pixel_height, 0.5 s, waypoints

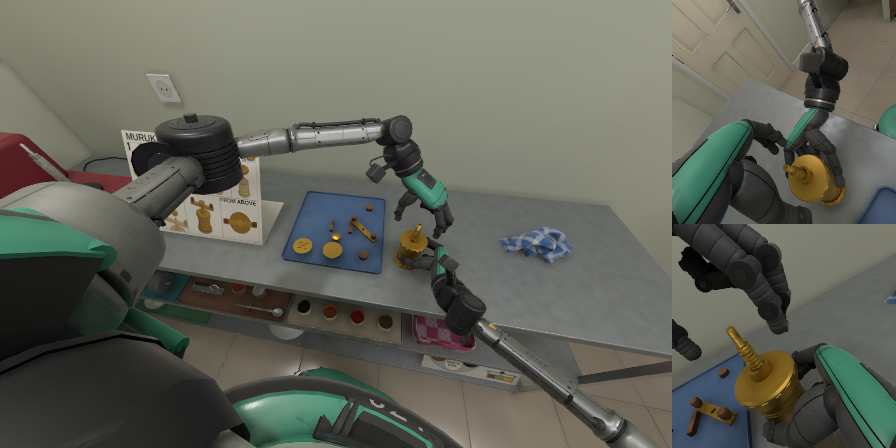R 187 517 348, -59 49 64, 74 0 67, 48, tips 15 13 124, 24 74 125, 5 77 125, -10 43 56, -22 42 51. L 184 409 350, 1 100 1, -83 1 55, 78, tips 17 -1 125, 23 -95 125, 6 -92 126, -10 -41 61, -22 -40 54. Base. Head 23 46. Camera 560, -2 76 65, 100 2 0

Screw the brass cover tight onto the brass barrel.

R408249043500500500485t501536492i498485497m501485497r500500500l501499501 L418218166500500500499t499499500i501503500m500499500r500501504l501501505 B500500500
